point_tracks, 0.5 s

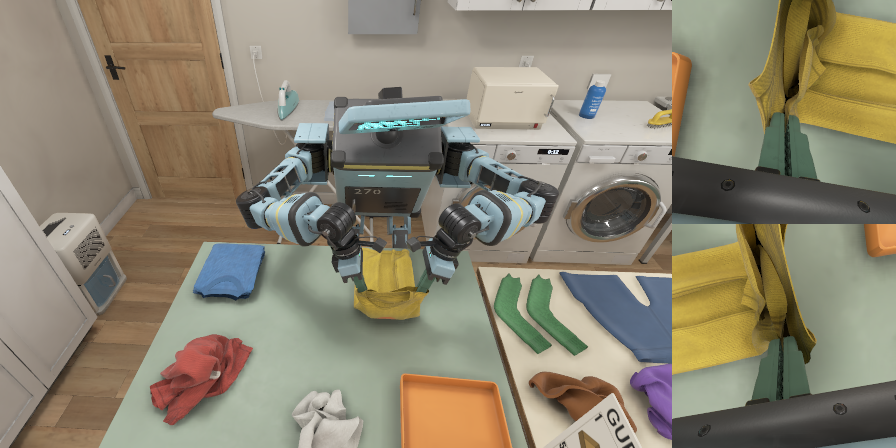R 68 165 970, 32 81 48, -7 53 -84, 2. L 217 166 966, -30 80 52, 6 -53 85, 2. Base. Camera 869, -1 -78 -62
0: (347.2, 251.0, 0.912)
1: (361.5, 284.6, 0.979)
2: (361.4, 290.5, 0.961)
10: (441.2, 252.2, 0.904)
11: (419.7, 285.1, 0.975)
12: (420.8, 291.0, 0.956)
base: (0.000, 0.000, 0.000)

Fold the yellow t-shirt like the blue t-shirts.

0: (348.3, 233.2, 0.932)
1: (362.2, 268.4, 0.996)
2: (362.1, 273.2, 0.979)
10: (439.6, 234.5, 0.925)
11: (418.9, 269.2, 0.994)
12: (419.9, 274.0, 0.976)
